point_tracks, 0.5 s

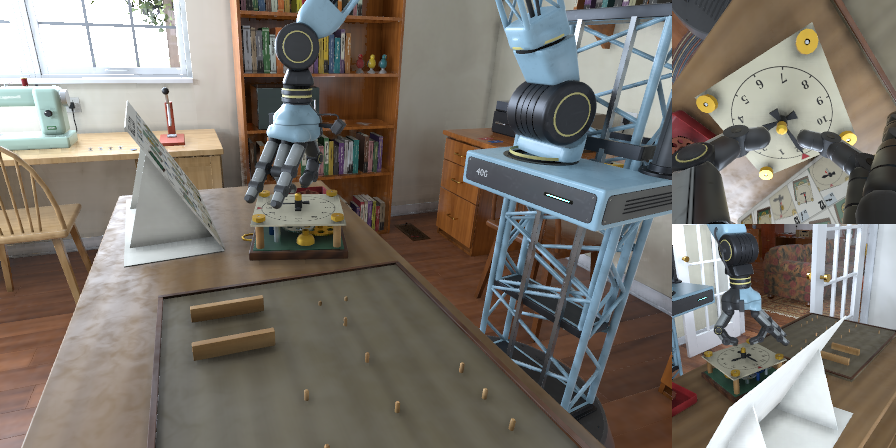R -80 -76 908, -2 93 38, -46 32 -83, 30, tips 0 -28 158, 30 123 158, 0 26 160, -30 123 159. Base. Camera 396, 2 -93 -38
0: (296.5, 130.3, 0.863)
1: (303.5, 184.4, 0.929)
2: (290.8, 190.4, 0.887)
3: (0.000, -0.028, 0.158)
4: (0.030, 0.123, 0.158)
5: (0.000, 0.026, 0.160)
6: (-0.030, 0.123, 0.159)
base: (0.000, 0.000, 0.000)

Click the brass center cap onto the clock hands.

0: (296.2, 111.5, 0.849)
1: (303.3, 167.7, 0.915)
2: (290.4, 173.1, 0.873)
4: (0.030, 0.124, 0.157)
5: (0.000, 0.025, 0.161)
6: (-0.030, 0.126, 0.156)
